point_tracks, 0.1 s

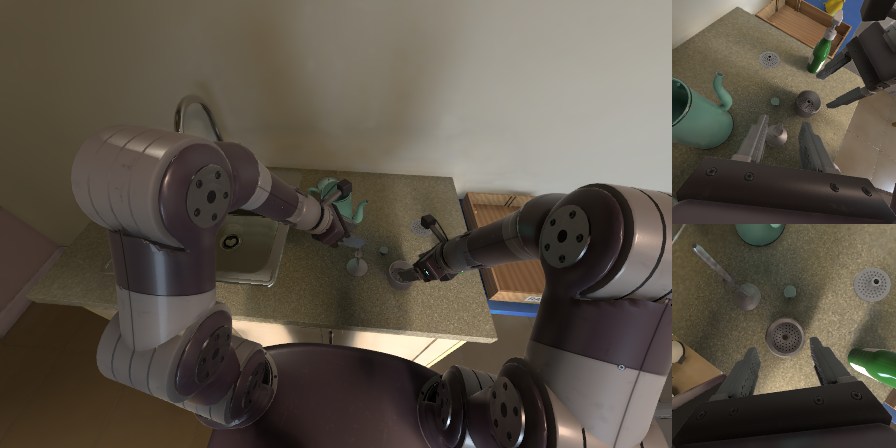R 204 111 679, -26 30 92, 77 -50 39, 70. L 47 25 649, 64 28 72, 33 74 -58, 44. Base. Camera 709, 0 -62 -78
0: (443.5, 257.6, 0.569)
1: (401.9, 276.0, 0.661)
2: (424.8, 256.4, 0.696)
10: (321.4, 219.3, 0.563)
11: (359.0, 243.4, 0.630)
12: (349.3, 223.8, 0.667)
base: (0.000, 0.000, 0.000)

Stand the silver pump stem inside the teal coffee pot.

0: (443.4, 257.4, 0.569)
1: (401.9, 275.9, 0.661)
2: (424.8, 256.3, 0.696)
10: (326.2, 222.1, 0.578)
11: (362.0, 244.4, 0.647)
12: (353.1, 226.8, 0.681)
